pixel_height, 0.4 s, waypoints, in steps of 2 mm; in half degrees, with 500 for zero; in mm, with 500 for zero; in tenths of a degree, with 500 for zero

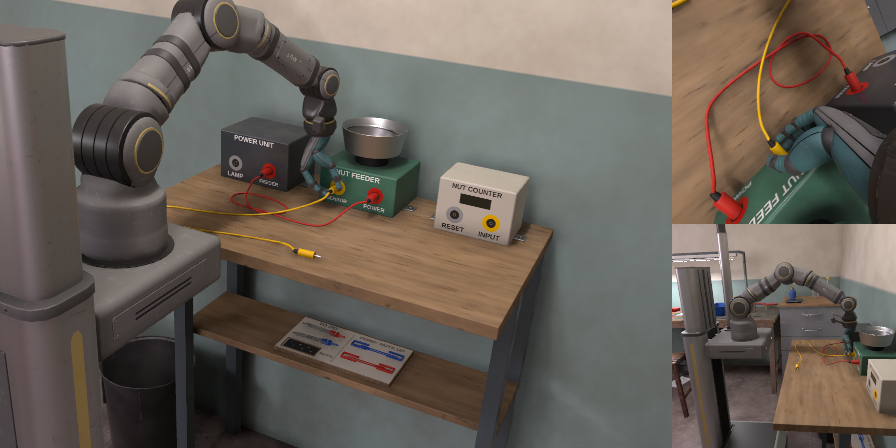R 28 537 1410, 62 76 -19, -69 64 34, 19, tips 13 23 105, 17 55 105, 3 55 105. Base. Camera 1381, 3 40 92, 100 -7 0

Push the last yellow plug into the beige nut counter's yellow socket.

R317175437506501515504t500498500i500502500m500502500 B500500500
